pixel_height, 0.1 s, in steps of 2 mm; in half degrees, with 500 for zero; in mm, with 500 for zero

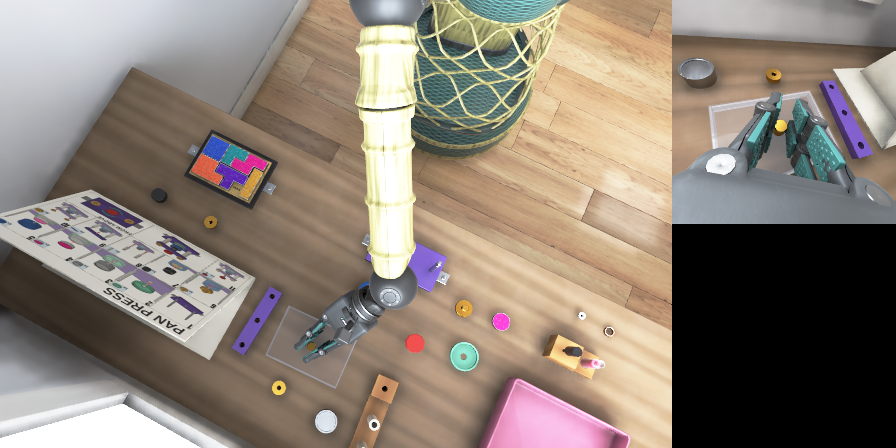R -48 1085 -4, -66 59 -47, -58 0 82, 17. Camera 1933, 0 98 22, 100 0 0

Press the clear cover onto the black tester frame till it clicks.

R310345424500500500492
